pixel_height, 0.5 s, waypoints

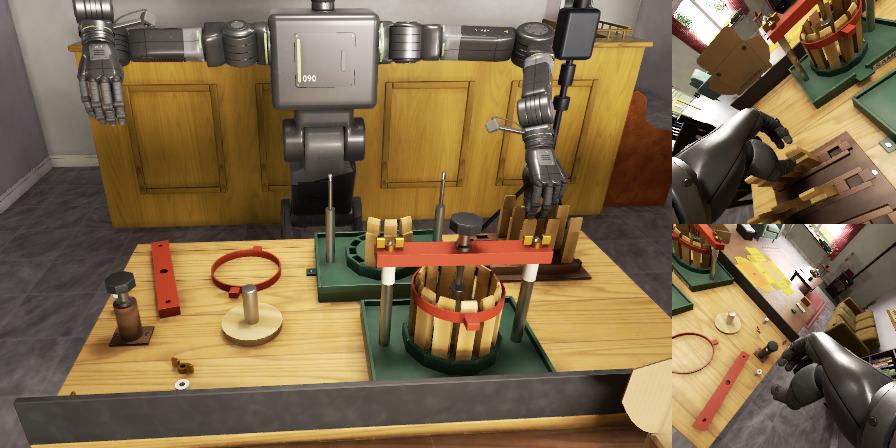R -436 297 1033, 0 100 0, 32 0 -95, 30, tips 15 24 124, 21 69 125, 4 69 125, -12 70 122, -28 72 109. L 439 514 1048, 0 100 0, -6 0 100, 20, tips 15 -29 125, 24 -64 125, 6 -64 125, -10 -40 66, -21 -39 60. Base. Camera 674, 0 46 89, 100 0 0

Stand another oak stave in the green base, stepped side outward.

R117114377500500500501t500500500i500499500l500500500 L529221133500499500501t500500500i500500500m500500500r500500500l500500500 B500500500
